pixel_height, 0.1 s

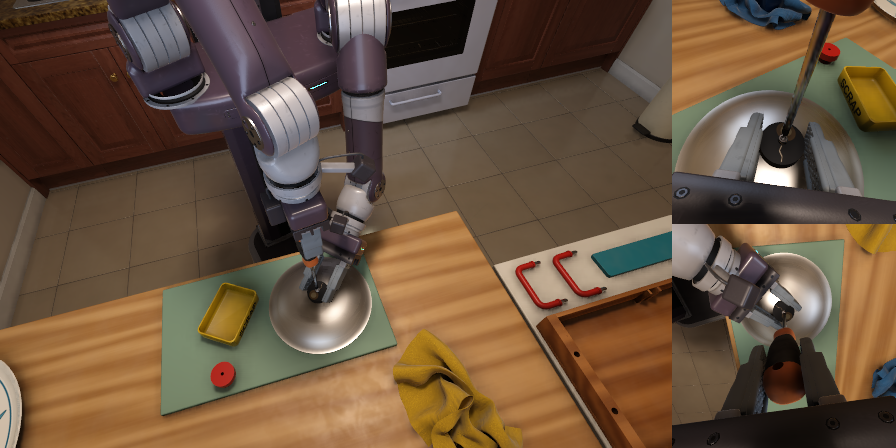R -67 451 302, 1 100 0, 38 -1 -93, 32. L -70 624 300, -44 51 -74, -86 1 52, 41. Base. Camera 693, -4 81 59, 100 5 0

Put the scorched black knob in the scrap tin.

R307240238500499500468 L316289069500500500490 B500500500
